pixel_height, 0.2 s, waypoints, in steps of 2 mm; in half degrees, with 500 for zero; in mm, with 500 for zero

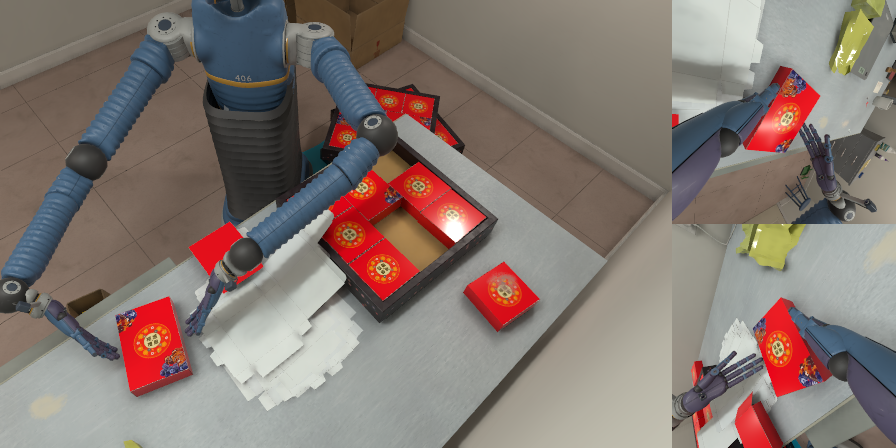R -547 1163 489, 95 8 31, 14 77 -63, 31, tips 62 120 84, 27 160 111, 4 172 118, -18 163 112. L -392 1137 504, -95 -6 -31, -3 -96 29, 31, tips 62 -120 84, 27 -160 111, 4 -172 117, -18 -163 112. Camera 2063, 3 83 56, 100 -3 0

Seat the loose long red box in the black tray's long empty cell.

R111312451504500502499t500500500i500500500m500500500r500500500 L168303463501501500500t500500500i500500500m500500500r500500500
